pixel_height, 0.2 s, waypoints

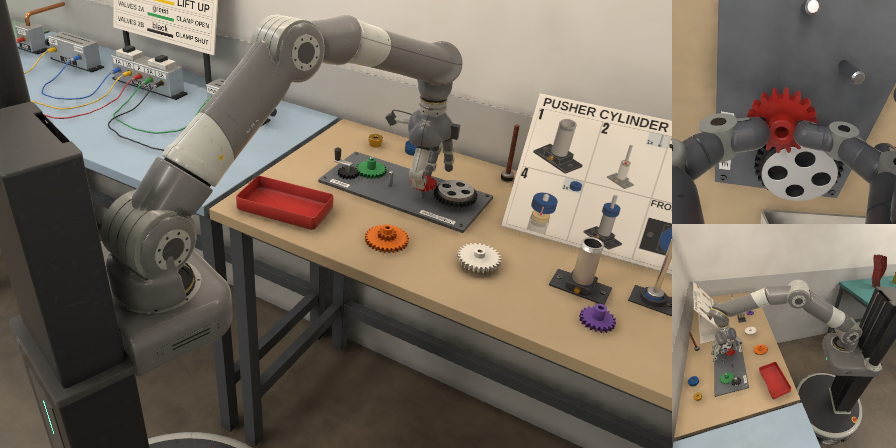R 225 805 1369, 0 100 0, 41 0 91, 17, tips 0 -23 158, 30 97 176, 0 18 159, -30 97 176. Base. Camera 863, 1 56 83, 100 -2 0

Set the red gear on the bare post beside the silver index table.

R423182048500499500485t500503499i500500500m500494498r500500500 B501500500
